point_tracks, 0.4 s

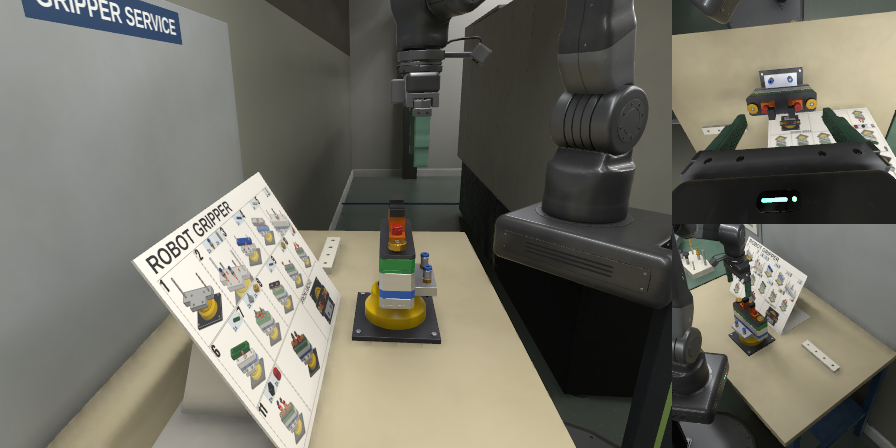R 133 -115 677, 3 95 31, -11 32 -94, 110. Base. Camera 1201, -3 -95 -32
0: (419.7, 72.6, 0.639)
1: (414.5, 145.8, 0.738)
2: (420.3, 158.4, 0.615)
base: (0.000, 0.000, 0.000)

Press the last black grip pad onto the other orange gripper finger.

done
